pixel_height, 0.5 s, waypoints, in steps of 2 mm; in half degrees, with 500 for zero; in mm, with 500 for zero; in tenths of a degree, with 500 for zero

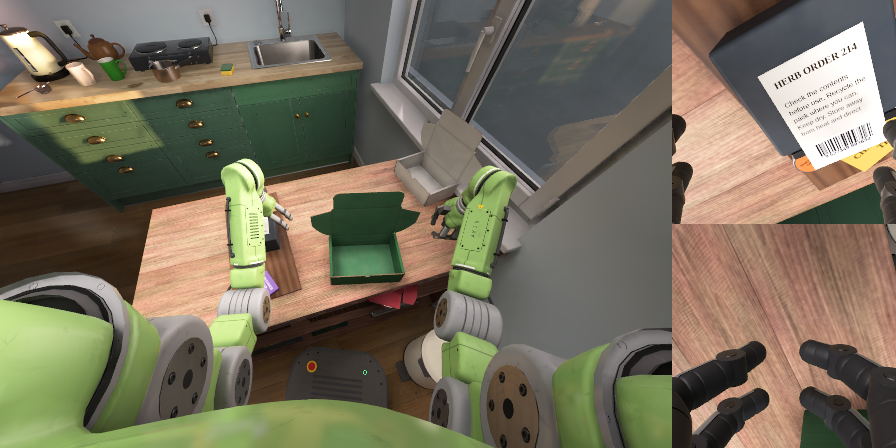R 345 623 413, -5 98 19, -11 18 -98, 22, tips 19 -19 147, 18 19 147, -18 19 147, -18 -19 147. L -236 622 460, -5 96 26, -96 -12 24, 126, tips 18 74 147, 18 -74 147, -18 -74 147, -18 74 147. Base. Camera 1521, 0 82 57, 100 0 0

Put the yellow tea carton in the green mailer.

R439227449500500500501t500500500i500500500m500500500r500500500 L251203450503433492500t500500500i500500500m500501500r500500500 B500500500
